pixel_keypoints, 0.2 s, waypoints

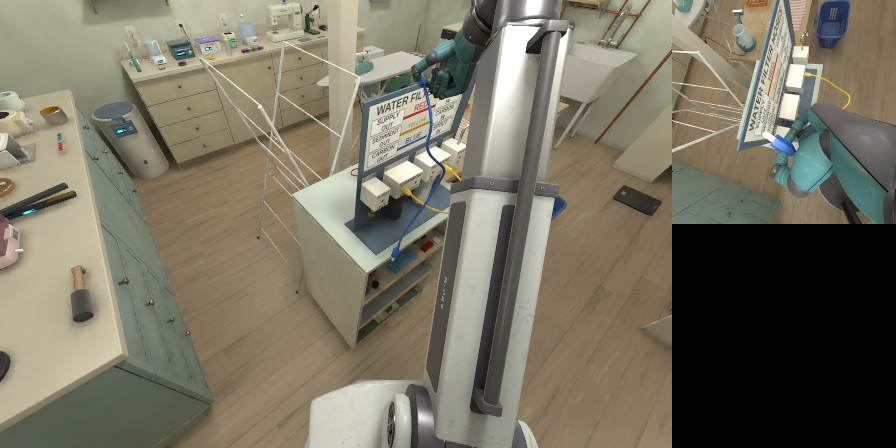R 163 -286 542, -79 25 57, 60 12 79, 0, tips 18 35 104, 19 60 102, 7 33 70, -8 28 63, -17 31 56. Base. Head 0 49. Camera 1682, 0 -66 -75

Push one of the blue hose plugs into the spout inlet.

R641238498t502511494i501491494m500500500r500500498l501500501 B487456505 E500499
